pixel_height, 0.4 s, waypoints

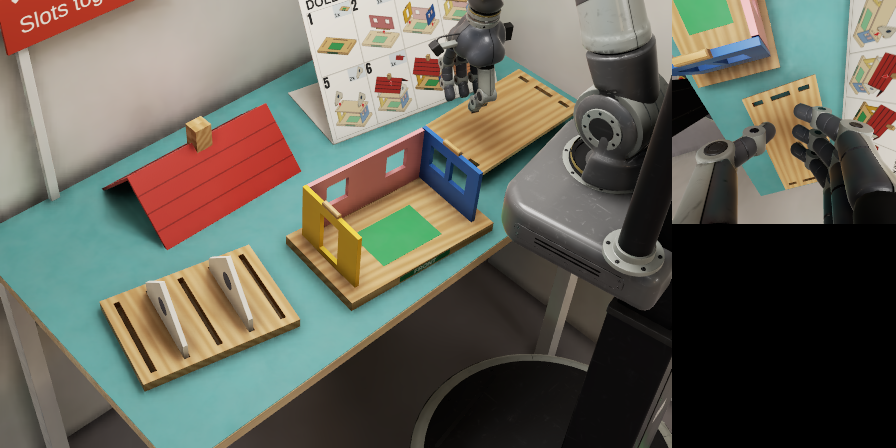R 297 1273 1589, -1 100 2, -36 -2 93, 22, tips 0 -23 176, 30 21 178, 0 22 178, -30 21 178. Camera 1443, 2 72 70, 100 -3 0

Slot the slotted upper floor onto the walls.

R501099094500457500501t500500500i500500500m500500500r500500500
